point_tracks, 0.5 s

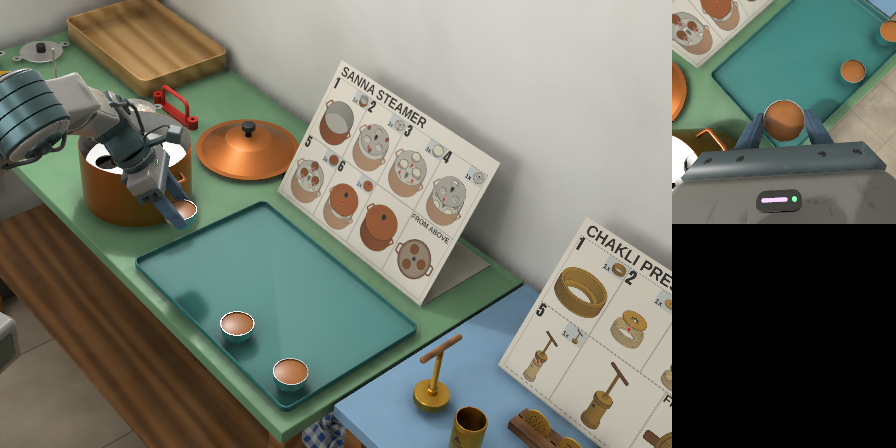R -276 -26 1766, 46 67 58, 3 65 -76, 56. Camera 1271, 8 -77 -64
0: (139.8, 160.8, 1.696)
1: (180.7, 195.0, 1.795)
2: (177.0, 222.4, 1.737)

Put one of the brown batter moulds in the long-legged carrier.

0: (127.0, 104.4, 1.731)
1: (161.3, 137.0, 1.839)
2: (168.6, 158.1, 1.792)
